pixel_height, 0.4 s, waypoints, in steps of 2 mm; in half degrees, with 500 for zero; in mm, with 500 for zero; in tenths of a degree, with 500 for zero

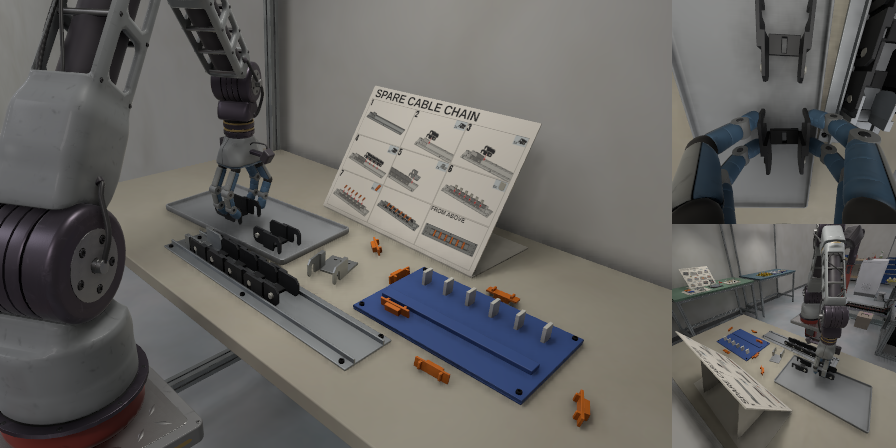R -179 442 1037, 0 100 0, -63 0 -78, 50, tips 18 -33 146, 18 33 146, -18 33 146, -18 -33 146. Base. Camera 1341, 1 42 91, 100 -3 0

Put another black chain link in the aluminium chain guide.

R247201462500555500485t500519495i500473492m500473492r500528491 B500500500
